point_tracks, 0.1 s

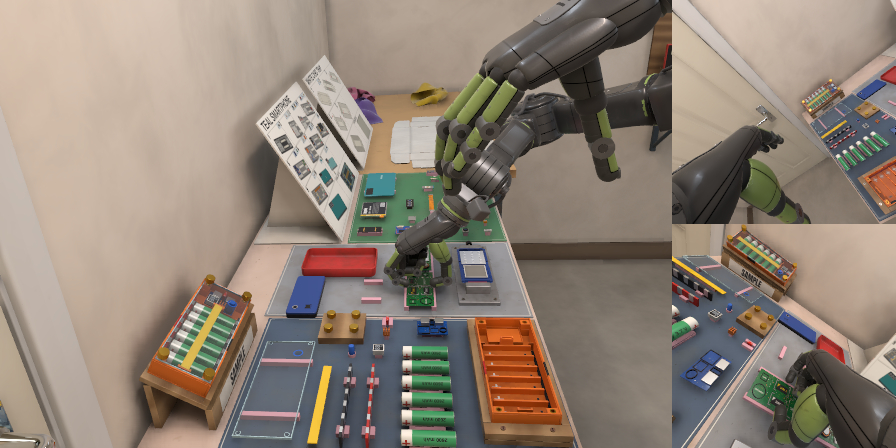R 145 112 960, 6 94 32, -99 1 14, 20, tips 17 22 106, 17 71 107, 6 43 74, -10 40 66, -22 39 60. L 150 -43 434, 8 90 42, 99 -2 -14, 96, tips 15 12 123, 21 -106 124, 4 -106 125, -13 -107 122, -28 -104 102. Base. Camera 1368, -7 -91 -42
0: (418.1, 222.0, 0.921)
1: (430.3, 287.7, 0.957)
2: (407.0, 287.5, 0.963)
3: (0.017, 0.022, 0.106)
4: (0.017, 0.071, 0.107)
5: (0.006, 0.043, 0.074)
6: (-0.010, 0.040, 0.066)
7: (-0.022, 0.039, 0.060)
10: (539.3, 3.2, 0.383)
11: (606.0, 165.3, 0.425)
12: (451.7, 170.0, 0.442)
13: (0.015, 0.012, 0.123)
14: (0.021, -0.106, 0.124)
15: (0.004, -0.106, 0.125)
16: (-0.013, -0.107, 0.122)
17: (-0.028, -0.104, 0.102)
base: (0.000, 0.000, 0.000)

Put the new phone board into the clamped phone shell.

0: (418.3, 222.7, 0.922)
1: (430.4, 288.4, 0.958)
2: (406.9, 288.3, 0.963)
4: (0.017, 0.071, 0.108)
7: (-0.021, 0.039, 0.059)
10: (539.1, 3.4, 0.383)
11: (605.9, 165.3, 0.425)
12: (451.5, 170.2, 0.442)
